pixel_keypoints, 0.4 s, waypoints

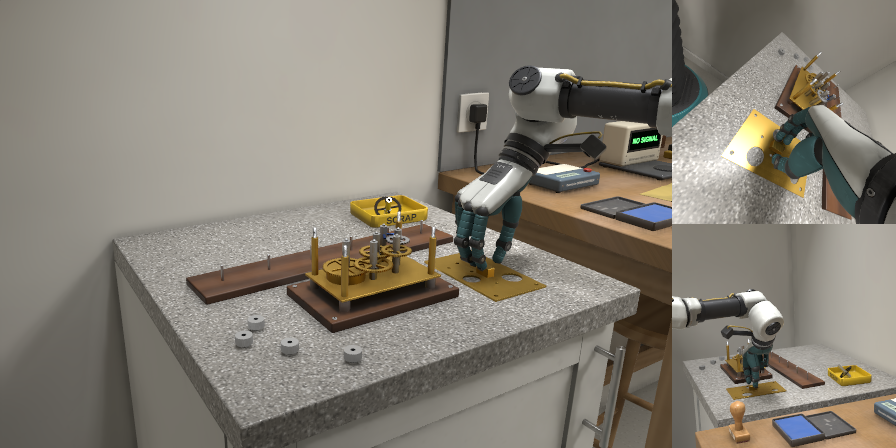R 222 48 872, 0 95 32, -87 16 -47, 23, tips 15 28 124, 24 66 125, 7 66 125, -10 40 66, -22 39 59. Base. Camera 1227, 0 -95 -32

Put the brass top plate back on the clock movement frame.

R656441504654558498644561510t502525492i498488497m499489496r500500497l501500497 B500500500
